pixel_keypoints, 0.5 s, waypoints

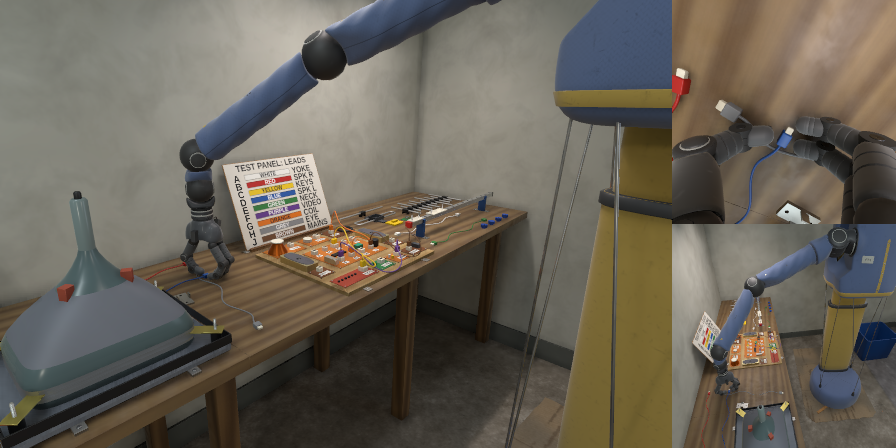R -380 153 1246, -1 96 29, 95 10 -31, 24, tips 0 -23 158, 15 23 160, -15 23 160. Base. Camera 1232, 0 -96 -29

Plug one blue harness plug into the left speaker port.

R368518500367575498376577502t500508500i500491500m500491500 B500500500
